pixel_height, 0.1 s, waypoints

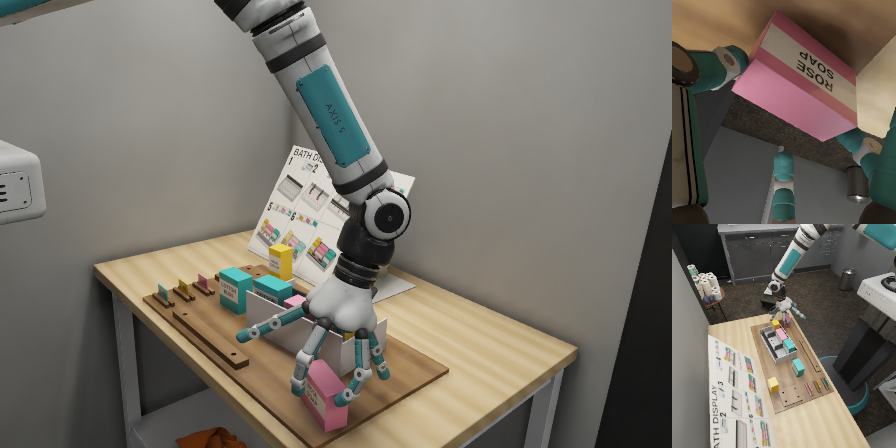R -9 445 646, -30 94 -16, 18 -11 -98, 86, tips 0 -51 147, 112 -36 130, 30 42 147, -30 40 146, -112 -37 130. Base. Camera 518, 1 32 95, 100 -4 0

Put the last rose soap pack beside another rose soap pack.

R315375073501501500482t500507498i492502506m496494499r504495499l507502506 B500500500
